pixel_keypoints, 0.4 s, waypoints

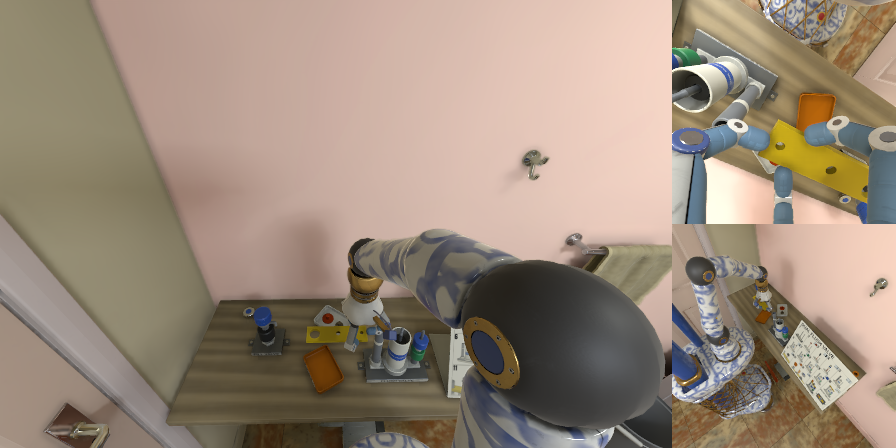R 59 272 621, -1 83 56, -100 1 -3, 38, tips 0 -23 131, 26 14 132, -26 14 132. Base. Camera 776, 0 -83 -55

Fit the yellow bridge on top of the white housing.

R592601532591647528574648529t500503498i489497495m510498495 B500500500
